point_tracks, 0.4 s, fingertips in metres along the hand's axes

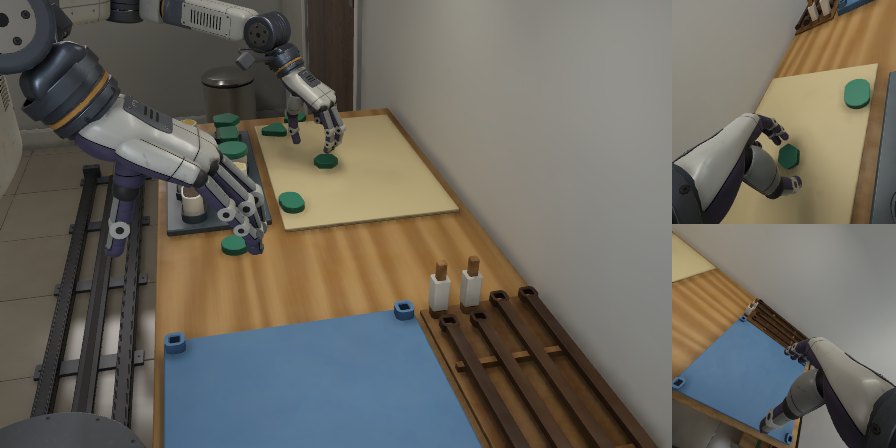R -134 11 588, 0 86 51, 98 -11 18, 96, tips 15 -12 123, 21 106 124, 4 106 125, -13 107 122, -28 104 102. L -45 -160 1295, 0 86 51, -87 -25 42, 58, tips 15 -10 124, 23 -83 125, 6 -83 125, -10 -40 66, -21 -39 60. Base. Camera 582, -1 -86 -51
0: (164.4, 106.1, 0.526)
1: (114.6, 243.1, 0.577)
2: (248.6, 227.8, 0.598)
3 thumb: (0.015, -0.012, 0.123)
4 index: (0.021, 0.106, 0.124)
5 middle: (0.004, 0.106, 0.125)
6 ring: (-0.013, 0.107, 0.122)
7 little: (-0.028, 0.104, 0.102)
10: (310.7, 80.7, 1.234)
11: (294.9, 136.6, 1.312)
12: (329.4, 144.6, 1.279)
13 thumb: (0.015, -0.010, 0.124)
14 index: (0.023, -0.083, 0.125)
15 middle: (0.006, -0.083, 0.125)
16 ring: (-0.010, -0.040, 0.066)
17 little: (-0.021, -0.039, 0.060)
base: (0.000, 0.000, 0.000)

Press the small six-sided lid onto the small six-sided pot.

0: (164.0, 106.4, 0.526)
1: (114.4, 243.3, 0.577)
2: (248.3, 227.9, 0.598)
10: (323.7, 87.5, 1.246)
11: (307.6, 142.5, 1.324)
12: (342.1, 150.3, 1.291)
16 ring: (-0.010, -0.040, 0.065)
17 little: (-0.021, -0.039, 0.059)
